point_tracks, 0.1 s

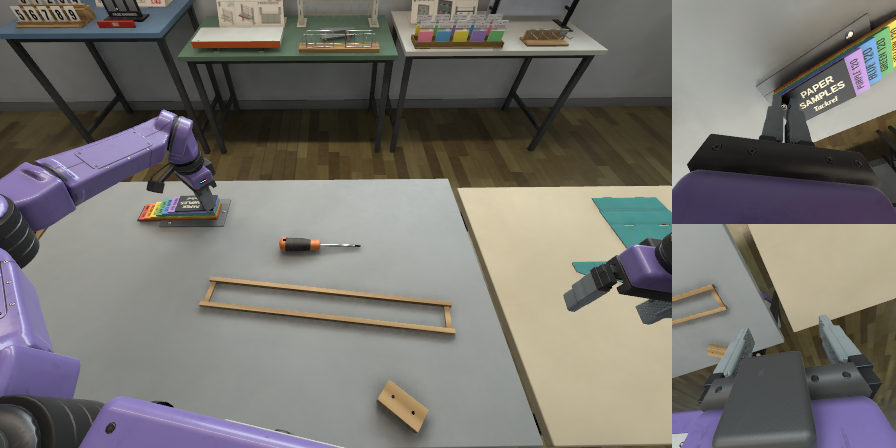R 416 125 449, 0 62 79, 98 15 -12, 94. L -333 -55 770, 0 62 79, -74 -53 41, 10. Base. Camera 1449, 0 -62 -79
0: (682.5, 265.0, 0.355)
1: (569.1, 298.5, 0.456)
2: (651.1, 312.1, 0.442)
10: (188.8, 166.2, 0.675)
11: (203.3, 198.9, 0.776)
12: (209.8, 204.6, 0.764)
base: (0.000, 0.000, 0.000)

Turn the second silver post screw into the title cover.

0: (682.7, 265.2, 0.355)
1: (569.2, 298.6, 0.456)
2: (651.3, 312.2, 0.442)
10: (188.7, 166.2, 0.675)
11: (204.3, 199.8, 0.774)
12: (208.7, 203.6, 0.765)
